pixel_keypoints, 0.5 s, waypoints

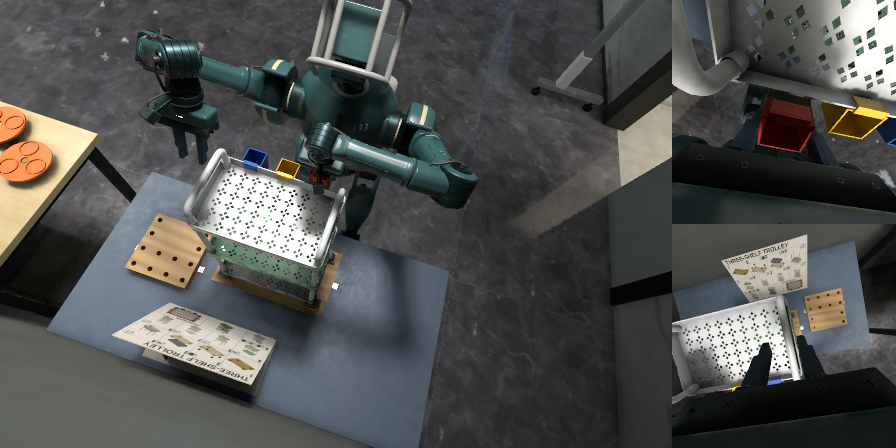R -318 -153 755, -19 68 71, -95 -31 5, 36. L -35 -142 936, -2 17 98, -95 -32 4, 55. Base. Camera 1949, 10 -41 -91

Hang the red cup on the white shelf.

R350321500369401500346390500 L486402502474420501497431502
